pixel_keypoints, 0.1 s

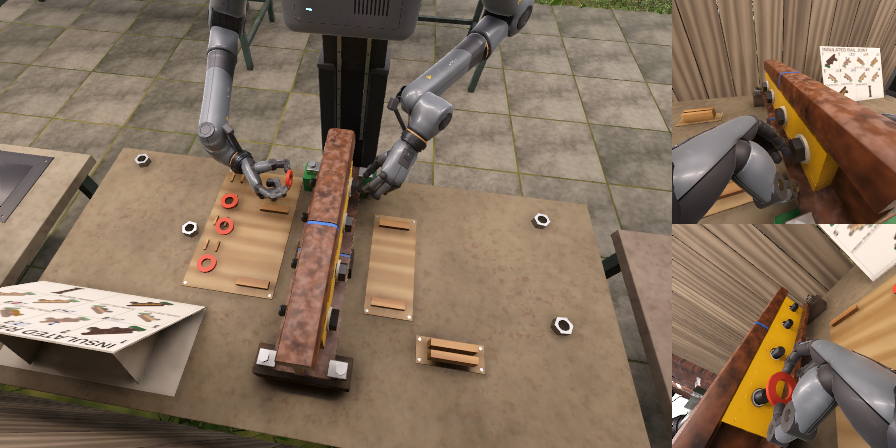R -114 -110 862, 100 2 -1, -2 93 -37, 25, tips 17 18 108, 26 74 108, 6 45 63, -14 43 56. L 77 -105 856, -60 33 73, 15 -85 51, 34, tips 16 -21 123, 26 -72 125, 6 -72 125, -13 -40 66. Base. Camera 795, 0 -51 -86

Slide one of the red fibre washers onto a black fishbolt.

R409433502457427498456443505t501504499i499496499m500500500r500499500 L564403500529422503527451498t500500500i500496500m500499500r500500500 B500500500
